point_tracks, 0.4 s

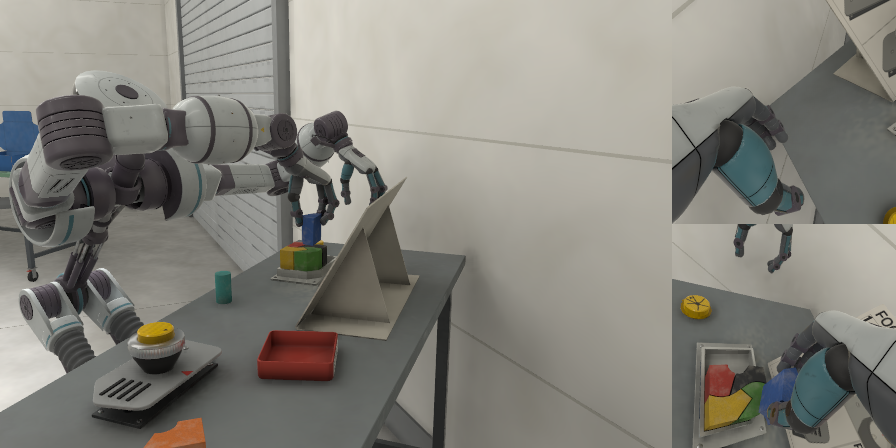R -63 -16 1453, -1 97 22, 82 -12 56, 40, tips 21 25 153, 30 87 155, 5 85 154. L 76 -74 1755, 1 97 23, -87 -11 47, 67, tips 21 -14 153, 30 -102 155, 6 -101 154. Base. Camera 474, 0 -97 -22
0: (310.1, 170.1, 1.426)
1: (300.2, 218.1, 1.436)
2: (320.1, 215.4, 1.470)
3: (0.021, 0.025, 0.153)
4: (0.030, 0.087, 0.155)
5: (0.005, 0.085, 0.154)
10: (359.8, 160.5, 1.728)
11: (347.2, 198.1, 1.776)
12: (372.3, 200.5, 1.735)
13: (0.021, -0.014, 0.153)
14: (0.030, -0.102, 0.155)
15: (0.006, -0.101, 0.154)
base: (0.000, 0.000, 0.000)

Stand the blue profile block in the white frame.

0: (322.3, 167.2, 1.516)
1: (315.2, 212.1, 1.531)
2: (329.6, 210.2, 1.556)
3: (0.022, 0.040, 0.150)
4: (0.030, 0.076, 0.152)
5: (0.006, 0.081, 0.153)
10: (359.9, 160.4, 1.728)
11: (347.3, 198.0, 1.776)
12: (372.5, 200.4, 1.735)
